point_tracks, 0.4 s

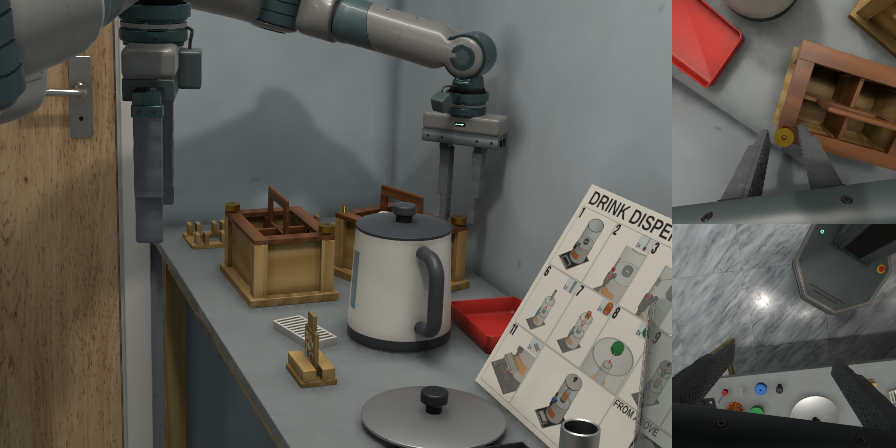R -177 -14 1090, -3 96 27, -7 -27 96, 128. L 201 -17 1814, -4 96 27, -90 -15 42, 37. Base. Camera 597, 3 -96 -27
0: (153.3, 87.5, 1.058)
1: (148.2, 230.0, 1.020)
2: (160.9, 190.5, 1.161)
10: (462.9, 140.6, 1.782)
11: (441.7, 210.1, 1.826)
12: (474.5, 215.2, 1.802)
base: (0.000, 0.000, 0.000)

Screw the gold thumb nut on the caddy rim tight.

0: (153.1, 87.4, 1.058)
1: (148.1, 229.9, 1.020)
2: (160.8, 190.4, 1.162)
10: (463.3, 141.0, 1.782)
11: (454.2, 211.5, 1.822)
12: (462.3, 214.4, 1.806)
